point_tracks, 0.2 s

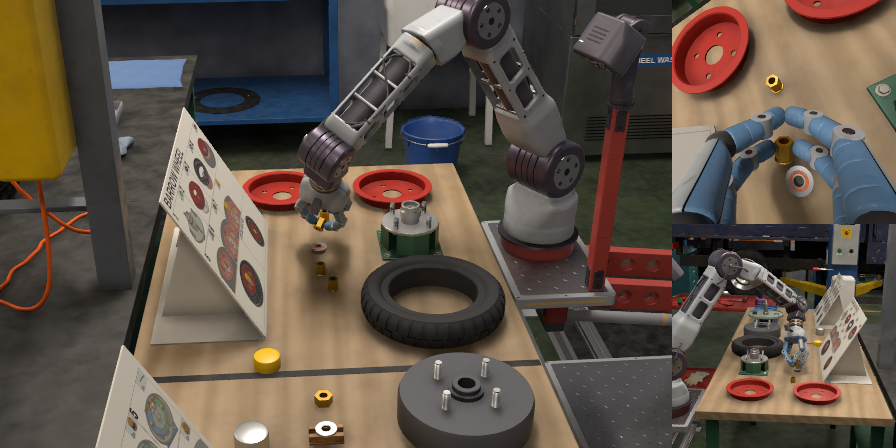R -23 -19 1795, -2 41 91, 92 36 -14, 0, tips 18 -5 146, 18 8 146, -18 16 147, -18 -16 147. Base. Camera 866, -1 -89 -46
0: (324.2, 186.4, 1.686)
1: (318.8, 211.5, 1.797)
2: (328.0, 215.1, 1.794)
3: (0.018, -0.005, 0.146)
4: (0.018, 0.008, 0.146)
5: (-0.018, 0.016, 0.147)
6: (-0.018, -0.016, 0.147)
base: (0.000, 0.000, 0.000)

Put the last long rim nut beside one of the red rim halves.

0: (312.4, 194.5, 1.702)
1: (306.5, 205.6, 1.820)
2: (316.2, 207.7, 1.820)
3: (0.018, -0.003, 0.145)
4: (0.018, 0.004, 0.144)
5: (-0.018, 0.010, 0.145)
6: (-0.018, -0.010, 0.145)
